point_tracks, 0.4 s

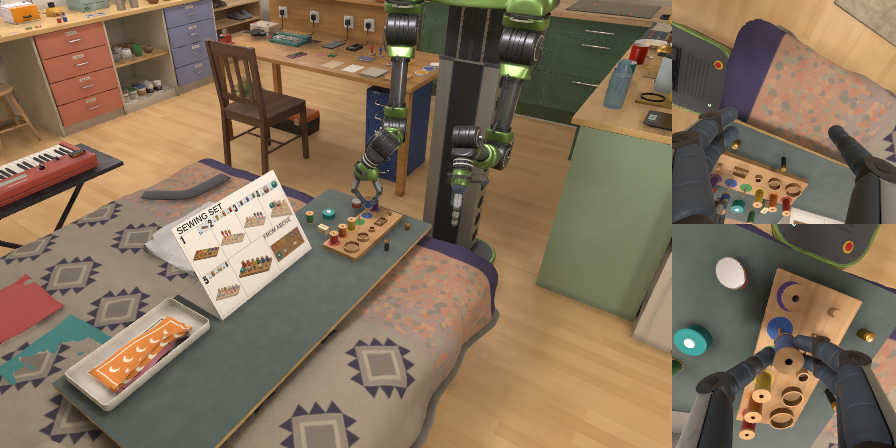R 115 -88 1814, 7 83 55, 98 5 -21, 19, tips 0 -17 144, 12 19 146, -12 20 146. L 381 -39 1586, 0 83 56, -25 54 -80, 100, tips 0 59 146, 12 -58 146, -12 -58 146. Base. Camera 1042, -1 -83 -56
0: (365.1, 169.5, 1.748)
1: (361.2, 198.7, 1.818)
2: (371.8, 199.1, 1.810)
3: (0.000, -0.017, 0.144)
4: (0.012, 0.019, 0.146)
5: (-0.012, 0.020, 0.146)
10: (459.8, 177.5, 1.519)
11: (453.6, 220.8, 1.538)
12: (455.7, 201.2, 1.634)
13: (0.000, 0.059, 0.146)
14: (0.012, -0.058, 0.146)
15: (-0.012, -0.058, 0.146)
base: (0.000, 0.000, 0.000)

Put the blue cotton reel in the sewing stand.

0: (364.3, 169.4, 1.756)
1: (362.6, 198.5, 1.824)
2: (369.1, 198.8, 1.819)
3: (0.000, 0.001, 0.136)
4: (0.012, 0.002, 0.140)
5: (-0.012, 0.001, 0.139)
14: (0.012, -0.058, 0.147)
15: (-0.012, -0.058, 0.147)
